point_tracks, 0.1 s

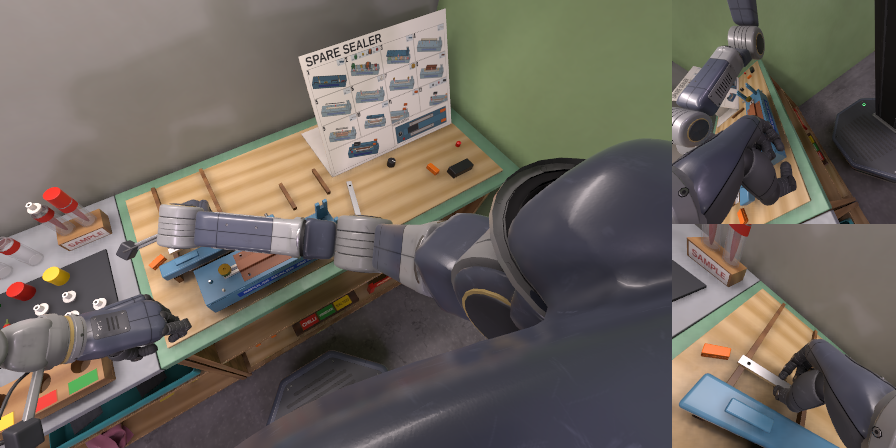R -324 28 732, 0 50 87, -50 -75 43, 2, tips 15 35 124, 16 60 125, 6 44 72, -10 40 64, -21 39 58. L -284 199 517, 0 50 86, -86 44 -25, 8, tips 17 -30 106, 18 -63 107, 7 -43 74, -10 -40 66, -21 -39 59. Base. Head -30 60. Camera 683, 0 -50 -87
0: (175.3, 207.3, 0.628)
1: (199.4, 238.5, 0.727)
2: (196.6, 231.4, 0.736)
3: (0.015, 0.035, 0.124)
4: (0.016, 0.060, 0.125)
5: (0.006, 0.044, 0.072)
6: (-0.010, 0.040, 0.064)
7: (-0.021, 0.039, 0.058)
10: (122.1, 326.9, 0.413)
11: (156.4, 346.8, 0.513)
12: (173.4, 337.7, 0.521)
13: (0.017, -0.030, 0.106)
14: (0.018, -0.063, 0.107)
15: (0.007, -0.043, 0.074)
16: (-0.010, -0.040, 0.066)
17: (-0.021, -0.039, 0.059)
base: (0.000, 0.000, 0.000)
head: (-0.524, 1.046)

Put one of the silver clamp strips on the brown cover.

0: (172.7, 200.7, 0.635)
1: (196.8, 232.2, 0.734)
2: (194.2, 225.8, 0.743)
3: (0.015, 0.044, 0.123)
4: (0.017, 0.052, 0.124)
5: (0.006, 0.044, 0.069)
6: (-0.010, 0.040, 0.061)
7: (-0.021, 0.039, 0.057)
10: (122.2, 326.8, 0.413)
11: (156.5, 346.8, 0.513)
12: (173.4, 337.7, 0.520)
13: (0.017, -0.030, 0.105)
